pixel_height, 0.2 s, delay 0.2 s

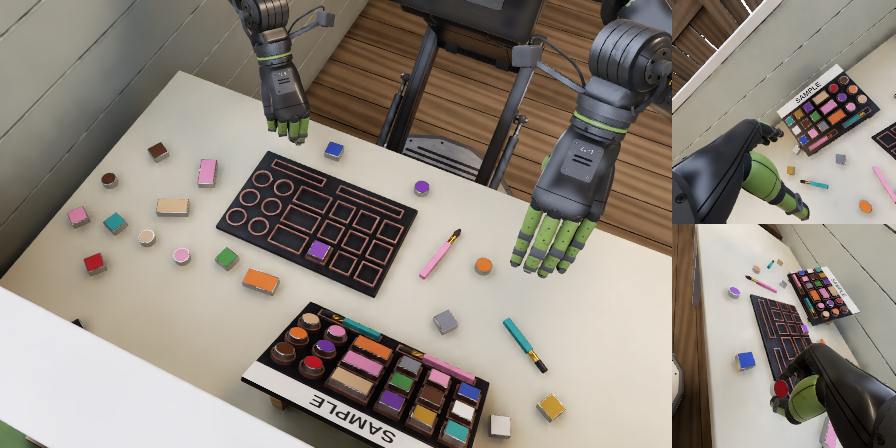R -76 906 753, -3 100 -2, 33 -1 -95, 13, tips 15 26 124, 15 64 125, 7 44 69, -10 40 61, -21 40 55. L 248 671 412, 0 100 0, 45 0 89, 96, tips 15 12 123, 21 -106 124, 4 -106 125, -13 -107 122, -28 -104 102. Base. Camera 965, 0 85 52, 100 0 0

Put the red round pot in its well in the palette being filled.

R277160077498500508487t500510498i502491497m500500496r500501496l500501497 L536223293500500500500 B500500500
